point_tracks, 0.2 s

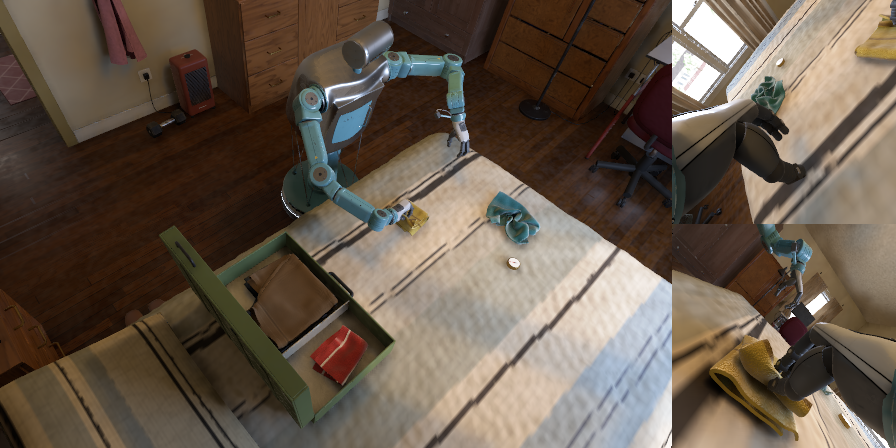R 296 -42 1789, 39 31 87, 67 -75 -3, 4, tips 15 27 125, 22 45 124, 3 47 125. L 535 -336 1911, -10 58 81, -54 -71 45, 54, tips 15 -12 125, 21 -81 125, 4 -81 126. Base. Camera 1409, 7 -61 -79
0: (397.8, 203.2, 1.684)
1: (403.2, 215.1, 1.789)
2: (407.0, 211.0, 1.788)
3: (0.015, 0.027, 0.125)
4: (0.022, 0.045, 0.124)
5: (0.003, 0.047, 0.125)
10: (462.6, 128.3, 1.814)
11: (448.1, 143.4, 1.927)
12: (459.0, 153.8, 1.894)
13: (0.015, -0.012, 0.125)
14: (0.021, -0.081, 0.125)
15: (0.004, -0.081, 0.126)
base: (0.000, 0.000, 0.000)

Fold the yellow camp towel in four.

0: (396.9, 204.2, 1.686)
1: (402.7, 215.6, 1.791)
2: (405.8, 212.0, 1.791)
3: (0.017, 0.048, 0.118)
4: (0.020, 0.034, 0.119)
5: (0.005, 0.041, 0.121)
10: (462.6, 128.4, 1.814)
11: (448.1, 143.4, 1.928)
12: (459.0, 153.9, 1.894)
